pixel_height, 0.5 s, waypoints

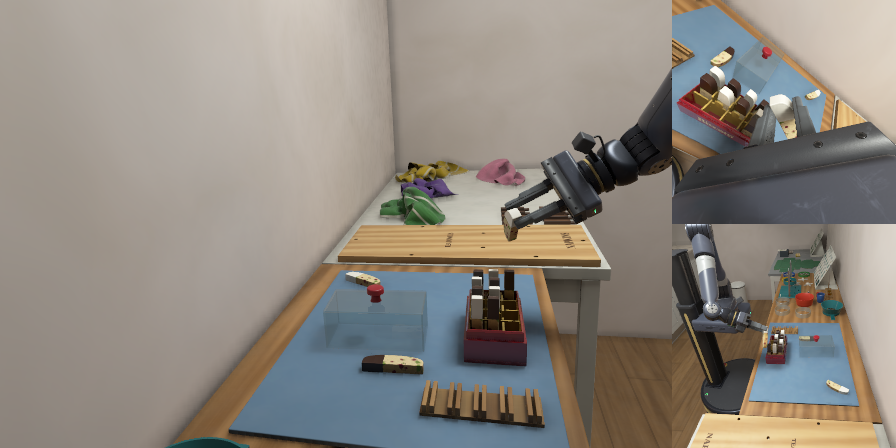R 293 254 871, -88 45 15, -24 -69 69, 26. Base. Camera 463, -2 27 96, 100 8 0

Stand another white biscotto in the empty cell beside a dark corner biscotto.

R515218214428540534498 B500500500
